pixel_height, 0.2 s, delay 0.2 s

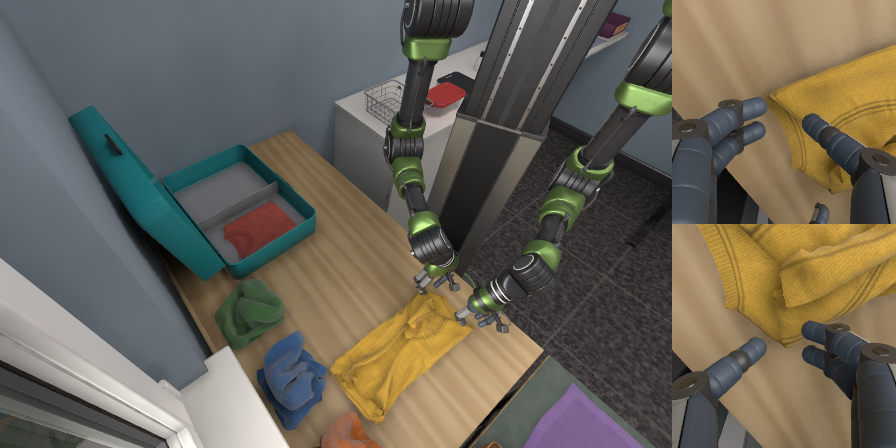R 303 883 508, -3 100 -1, -94 -4 -34, 29, tips 0 -24 146, 12 23 147, -12 22 147. L 400 883 403, 1 100 0, -99 1 -15, 29, tips 0 24 146, 12 -22 147, -12 -23 147. Base. Camera 942, 3 77 64, 100 -3 0

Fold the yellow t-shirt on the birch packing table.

R429286052501499501499t500500500i500500500m500500500 L470321052500500501501t500500500i500501500m500500500 B500500500
